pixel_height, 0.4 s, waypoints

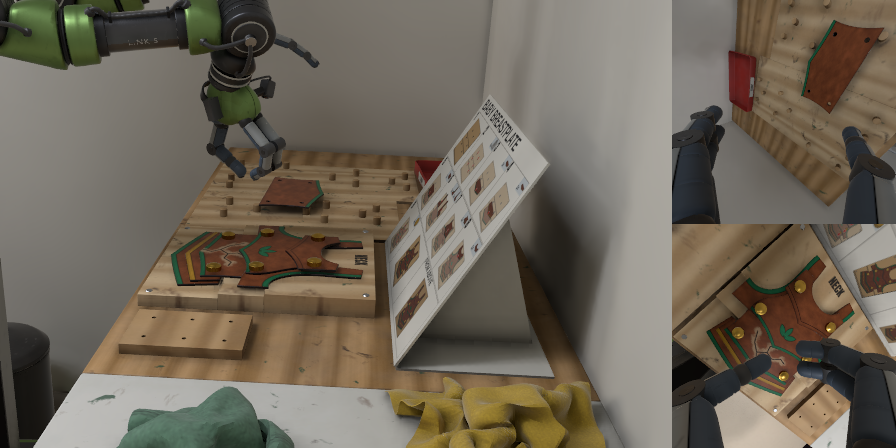R -110 334 1138, 27 96 2, 77 -20 -61, 24, tips 0 -21 130, 12 20 131, -12 20 131. L -97 257 1527, 58 81 11, -79 59 -15, 126, tips 0 75 145, 12 -74 147, -12 -74 147. Base. Camera 453, 1 33 94, 100 -4 0

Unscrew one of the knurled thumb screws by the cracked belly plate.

R234209077505605514500t500500500i500500500m500500500 L279081196500500500500 B500500500
